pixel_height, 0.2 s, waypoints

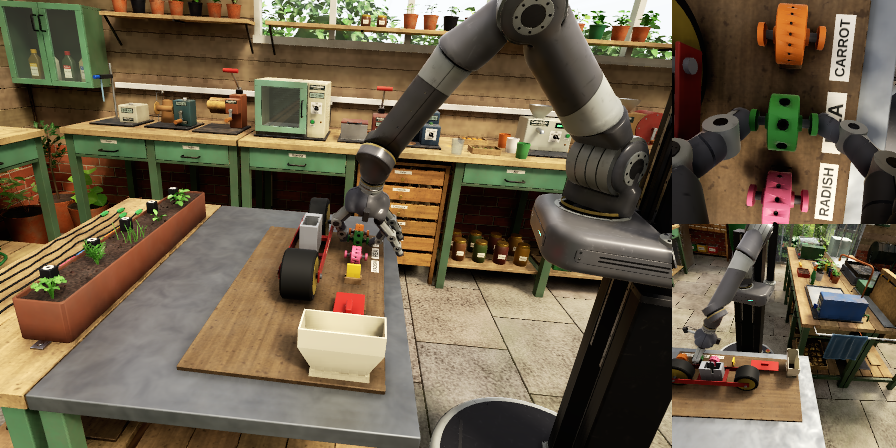R 87 447 1036, -8 92 37, 99 11 -7, 52, tips 0 -39 175, 30 114 165, 0 36 177, -30 114 165. Camera 500, 2 37 93, 100 -6 0

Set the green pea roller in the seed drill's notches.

R358223094501500500486t500539485i500492505m500444472r500492505
